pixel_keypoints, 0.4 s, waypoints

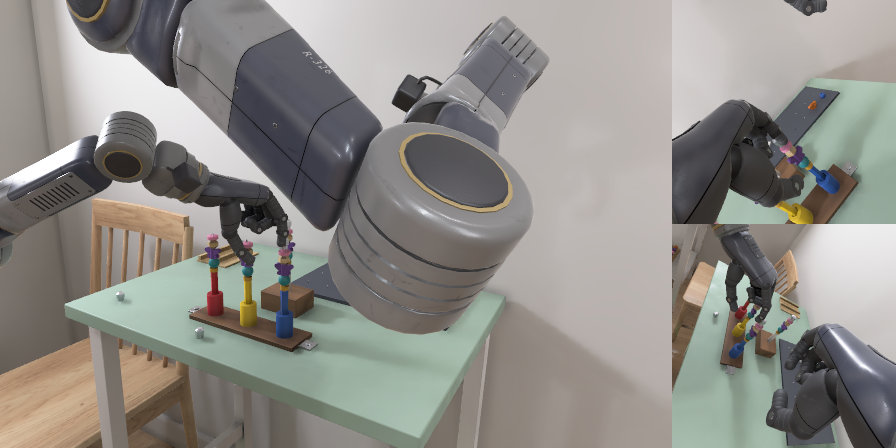R 58 -16 643, -13 91 39, -63 -38 68, 14, tips 17 27 106, 17 67 108, 6 44 74, -10 40 66, -21 39 59. L -107 35 731, 26 86 43, -78 45 -43, 25, tips 15 -19 124, 16 -75 125, 6 -44 74, -10 -41 65, -22 -39 60. Base. Camera 391, 2 -97 -26

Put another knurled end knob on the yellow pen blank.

R558346502553488499532473504t500500500i500500500m500500500r500500500l500500500 L405421533421536532442518529t500500500i499502500m500500500r500500500l500500500 B500500500
